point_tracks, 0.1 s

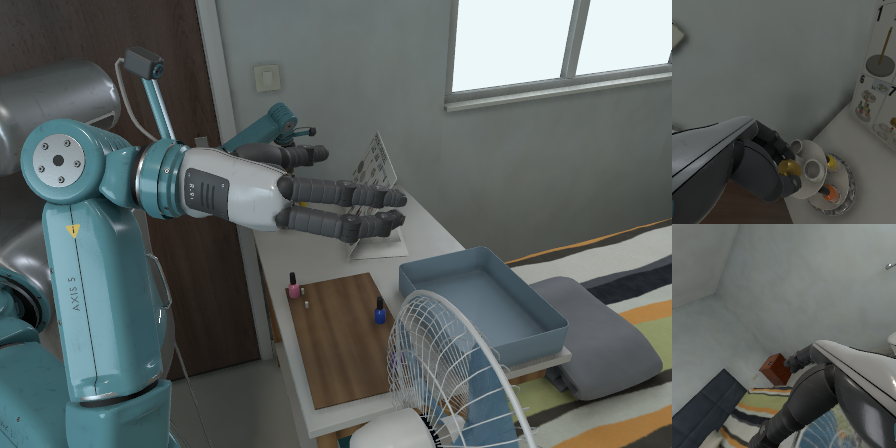R 12 -41 398, 85 -14 51, 51 46 -73, 96, tips 15 -12 123, 21 106 124, 4 106 125. L -151 -187 1511, 5 87 49, 21 47 -86, 20, tips 15 -28 124, 24 -62 125, 6 -64 125. Base. Camera 805, -5 -86 -50
0: (212.2, 190.0, 0.337)
1: (316.7, 152.8, 0.440)
2: (388.7, 205.0, 0.356)
3: (0.015, -0.012, 0.123)
4: (0.021, 0.106, 0.124)
5: (0.004, 0.106, 0.125)
10: (285.0, 130.8, 1.452)
11: (289.7, 168.4, 1.494)
12: (288.2, 163.9, 1.528)
13: (0.015, -0.028, 0.124)
14: (0.024, -0.062, 0.125)
15: (0.006, -0.064, 0.125)
base: (0.000, 0.000, 0.000)

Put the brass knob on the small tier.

0: (212.1, 190.0, 0.337)
1: (316.7, 152.8, 0.440)
2: (388.6, 205.0, 0.356)
10: (281.2, 126.7, 1.478)
11: (285.9, 162.9, 1.527)
12: (284.4, 160.2, 1.548)
13: (0.017, -0.041, 0.120)
14: (0.023, -0.055, 0.123)
15: (0.006, -0.059, 0.123)
